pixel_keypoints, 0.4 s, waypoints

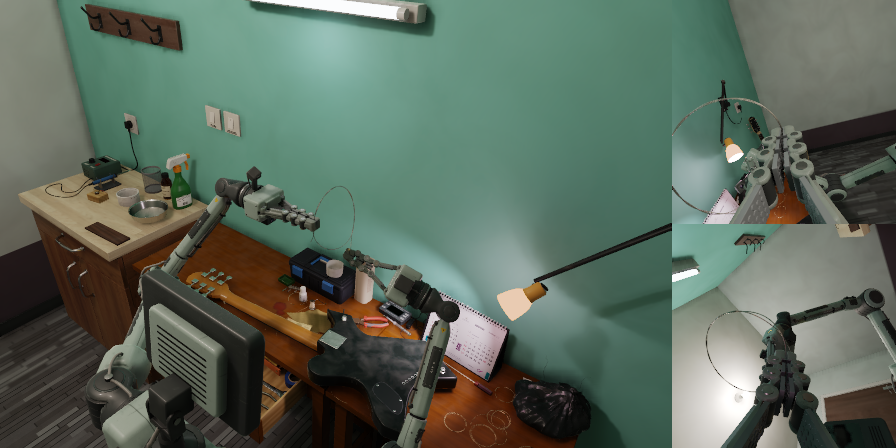R 35 73 1084, -86 -48 17, -51 85 -13, 0. L -54 -3 1007, 80 33 -50, -60 43 -67, 0. Camera 1788, 3 -86 -52

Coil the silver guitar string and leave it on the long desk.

R557579474514535499509544492 L433470500472499502476494498
